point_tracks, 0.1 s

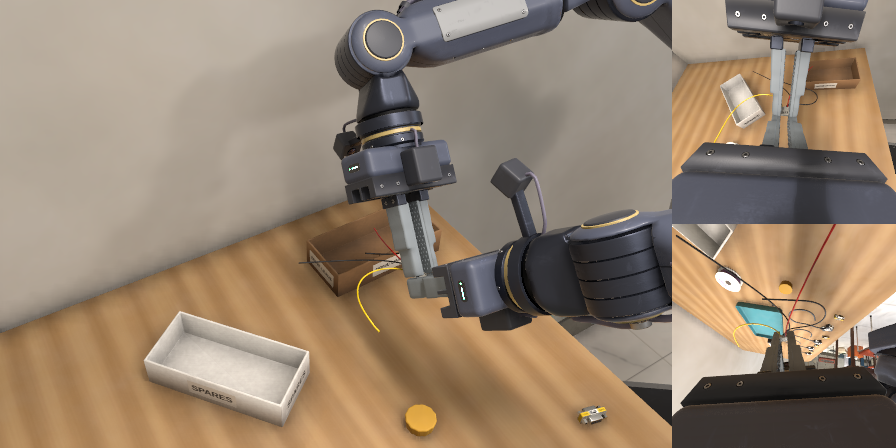R 85 40 713, 21 98 -2, 80 -16 58, 10. L 92 63 709, -56 14 81, 80 -16 58, 10. Camera 1458, 1 -75 -66
0: (393.2, 148.1, 0.716)
1: (407.6, 265.1, 0.704)
2: (429.0, 259.5, 0.721)
10: (517.0, 275.5, 0.612)
11: (436.1, 281.3, 0.718)
12: (414.7, 287.6, 0.701)

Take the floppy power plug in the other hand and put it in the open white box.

0: (392.8, 148.0, 0.715)
1: (401.4, 266.6, 0.699)
2: (434.2, 257.9, 0.726)
10: (517.0, 275.6, 0.612)
11: (432.5, 282.4, 0.715)
12: (418.2, 286.5, 0.703)
